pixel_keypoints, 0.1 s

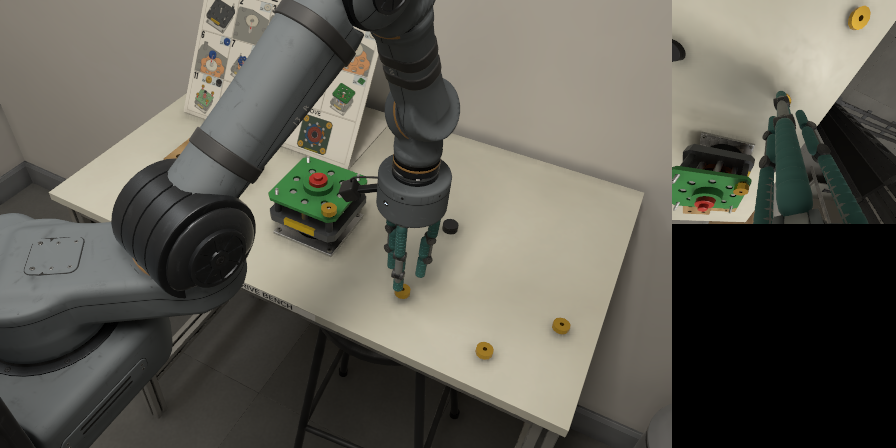R 107 73 977, 0 73 69, 61 55 -58, 38. Base. Camera 781, 0 -73 -69

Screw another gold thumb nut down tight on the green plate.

R574489504554557503580588504
